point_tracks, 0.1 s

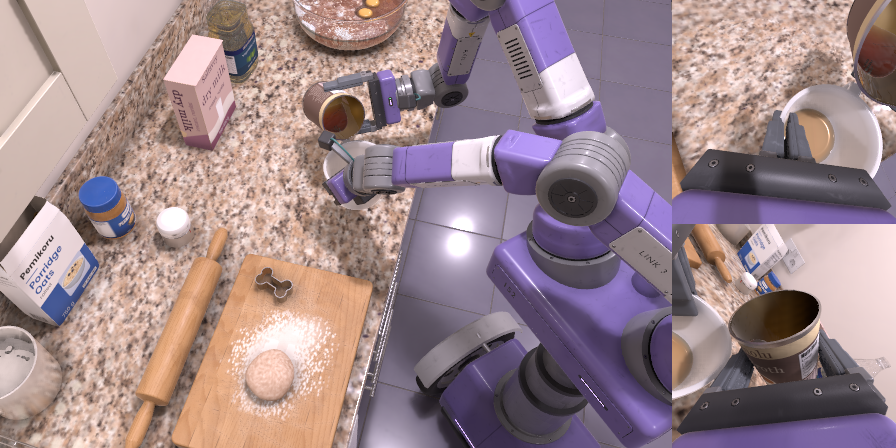R -3 -223 1128, -98 21 4, -20 -83 -52, 83. L -5 -76 1128, -37 4 93, 75 -58 33, 9. Camera 967, -1 -56 -83
0: (394.0, 94.9, 1.123)
1: (338.8, 132.5, 1.155)
2: (328.1, 83.3, 1.101)
10: (357.7, 176.5, 1.017)
11: (338.1, 179.7, 1.133)
12: (327.2, 187.9, 1.123)

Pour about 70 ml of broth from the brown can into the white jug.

0: (374.9, 89.0, 1.125)
1: (321.1, 126.7, 1.153)
2: (309.1, 80.8, 1.114)
10: (357.7, 176.5, 1.016)
11: (336.5, 180.9, 1.131)
12: (328.9, 186.6, 1.124)
